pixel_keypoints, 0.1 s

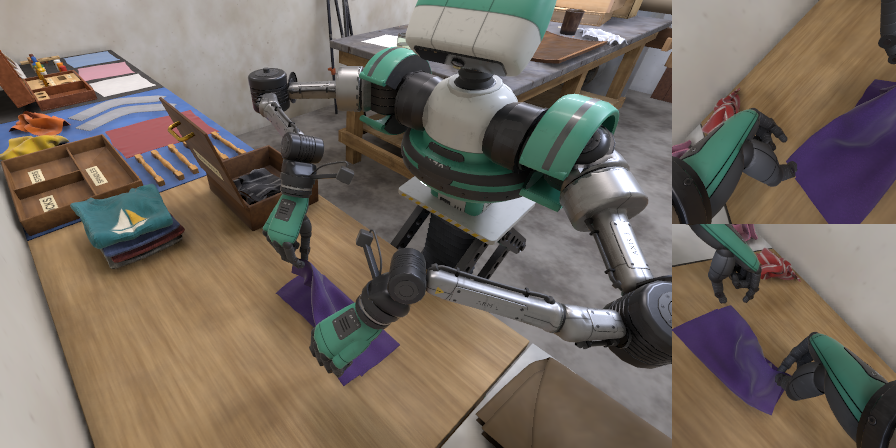R -68 73 757, 19 73 66, -52 64 -56, 0, tips 15 41 122, 17 54 124, 6 45 63, -10 43 56, -22 42 51. L 4 218 644, 5 66 75, 93 -30 20, 21, tips 14 -22 124, 15 -71 126, 7 -43 74, -10 -40 66, -22 -39 59. Base. Camera 641, 0 -78 -63

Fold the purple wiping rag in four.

R449486500t506537477i508463475m500499500r499500500l500500500 L486634540506672537482687538t500500500i500500500m500500500l501500499 B500500500
